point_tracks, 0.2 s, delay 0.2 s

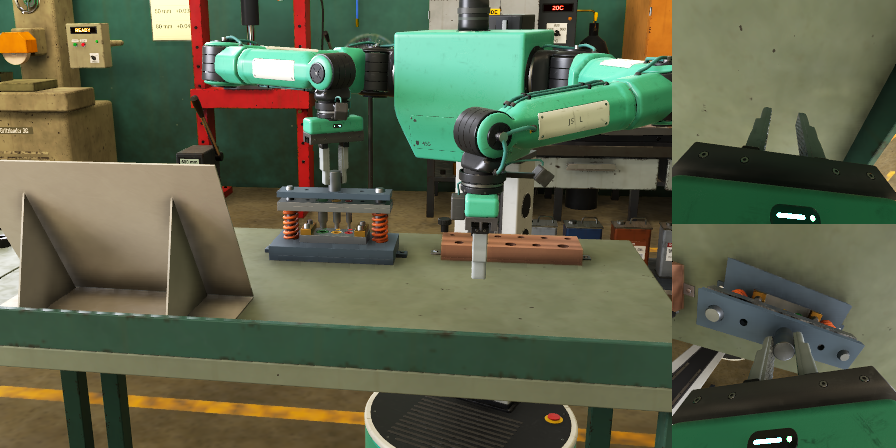R -3 -93 1507, 2 96 26, -94 11 -33, 24. L 221 66 1165, 1 96 27, -18 26 -95, 32. Base. Camera 474, -2 -96 -27
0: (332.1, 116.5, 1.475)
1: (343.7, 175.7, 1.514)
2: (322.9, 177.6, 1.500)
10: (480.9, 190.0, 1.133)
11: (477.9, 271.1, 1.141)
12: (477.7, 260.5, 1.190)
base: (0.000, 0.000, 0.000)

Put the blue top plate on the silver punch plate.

0: (332.2, 119.9, 1.477)
1: (338.0, 179.4, 1.512)
2: (328.6, 180.3, 1.506)
10: (481.0, 189.8, 1.134)
11: (477.9, 270.9, 1.141)
12: (477.7, 260.3, 1.190)
